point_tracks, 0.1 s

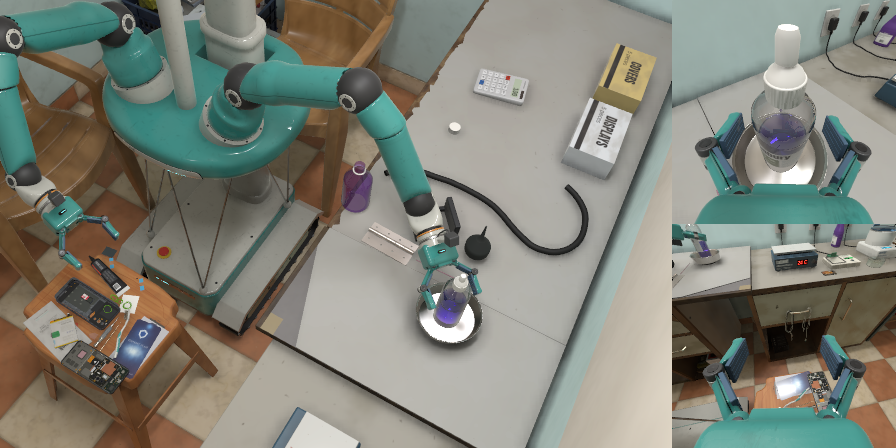R -514 60 1485, 71 71 -2, -63 62 -46, 90. L 256 167 1466, 32 93 -19, -93 27 -24, 96. Camera 1403, 5 -55 -83
0: (58.7, 211.8, 1.487)
1: (117.3, 234.9, 1.510)
2: (77.2, 267.5, 1.460)
10: (435.3, 248.3, 1.489)
11: (430.3, 309.0, 1.452)
12: (478.6, 292.9, 1.480)

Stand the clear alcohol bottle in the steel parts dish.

0: (58.6, 211.9, 1.487)
1: (117.1, 235.1, 1.510)
2: (77.1, 267.6, 1.460)
